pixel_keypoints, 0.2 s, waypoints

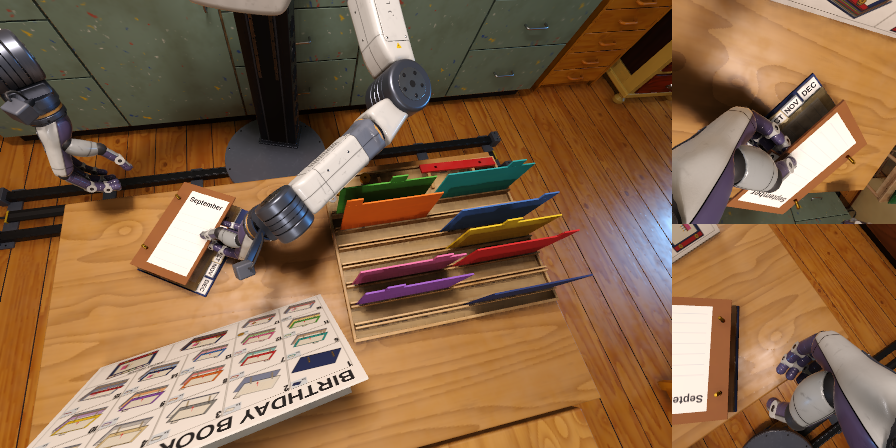R -430 -97 610, 54 24 81, -63 75 20, 31, tips 15 24 124, 21 70 125, 4 70 125, -13 71 121, -27 73 109. L -257 23 616, -94 -19 28, -11 -62 -78, 0, tips 18 -45 122, 22 -57 124, 5 -55 123, -13 -57 122, -28 -59 109. Base. Camera 656, 8 -39 -92

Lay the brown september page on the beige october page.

R204386500289413501278439499t500500500i500500500l500500500 L422535510370515521376524520t502476487i498513495m500509495r500500500l500500500 B500500500
